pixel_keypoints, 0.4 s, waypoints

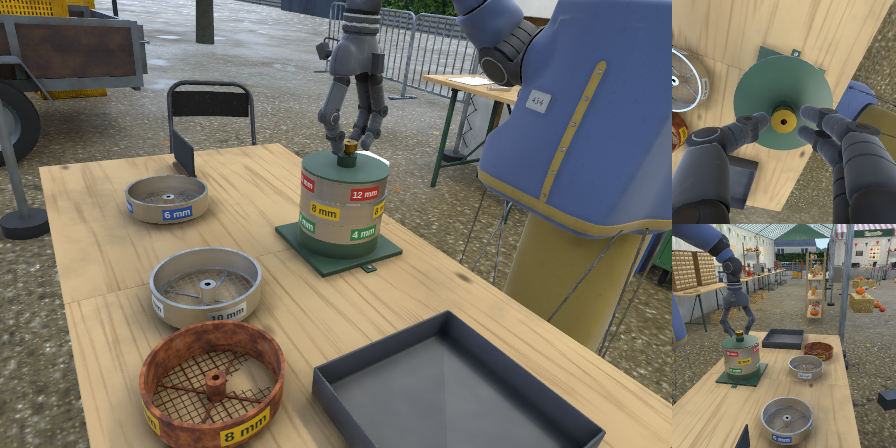R 25 -153 785, -8 88 46, 66 -30 69, 39, tips 0 -31 177, 15 30 178, -15 30 178. Camera 445, 9 -88 -46

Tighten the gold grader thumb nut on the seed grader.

R519268499514380489510364509t500500500i500500500m500500500
